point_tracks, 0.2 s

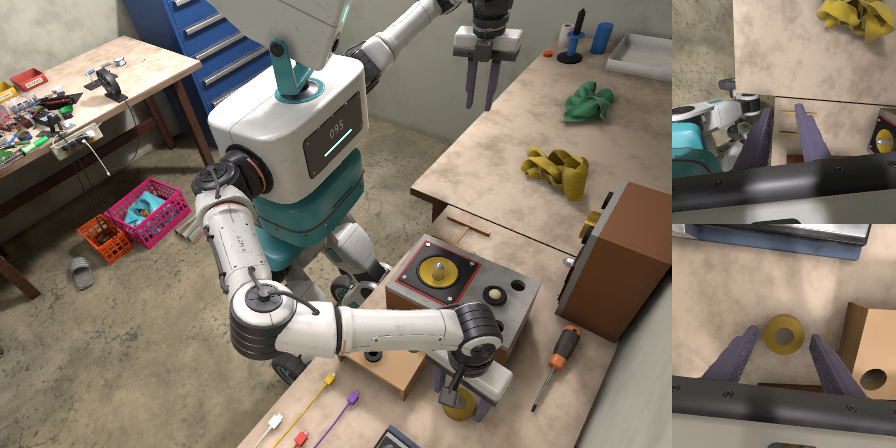R 231 328 791, 12 68 72, -74 -42 53, 74. L 335 -282 989, 12 68 72, 89 25 -39, 31. Base. Camera 853, -12 -69 -72
0: (464.8, 370.3, 0.704)
1: (481.6, 414.8, 0.766)
2: (436.6, 382.6, 0.815)
10: (484.8, 52.2, 0.902)
11: (489.4, 103.7, 0.979)
12: (467.0, 100.7, 0.999)
base: (0.000, 0.000, 0.000)

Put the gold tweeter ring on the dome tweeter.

0: (463.9, 373.7, 0.714)
1: (480.6, 417.4, 0.776)
2: (436.2, 385.4, 0.825)
10: (485.0, 52.2, 0.902)
11: (489.5, 103.7, 0.978)
12: (467.1, 100.6, 0.998)
